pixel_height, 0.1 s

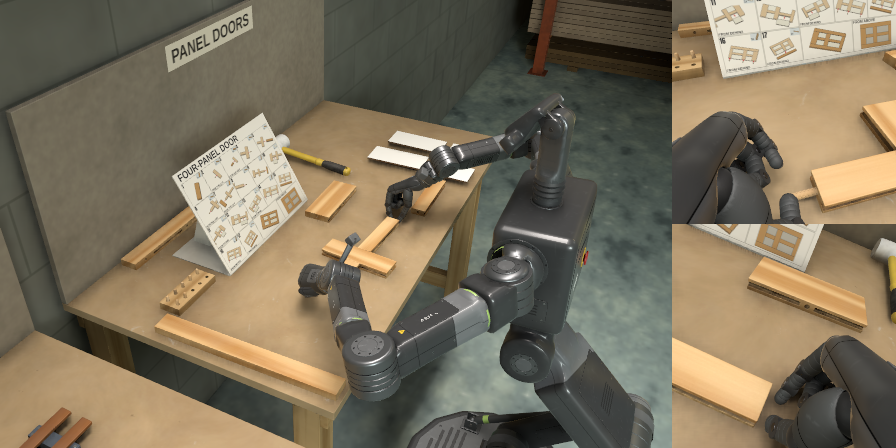R 188 1085 1618, -15 95 -27, -86 0 50, 3, tips 15 33 125, 16 60 126, 6 43 74, -10 40 66, -22 39 59. L -16 1063 1275, 26 82 51, 89 0 -46, 14, tips 18 -26 106, 17 -68 108, 6 -43 74, -10 -40 66, -21 -39 60. Base. Camera 1100, 1 57 82, 100 -1 0

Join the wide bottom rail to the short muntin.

R394216016500500500499t500500500i500500500m500500500r500500500l500500500 L323280054500500500501t500500500i500500500m500500500r500500499l500500500 B500500500
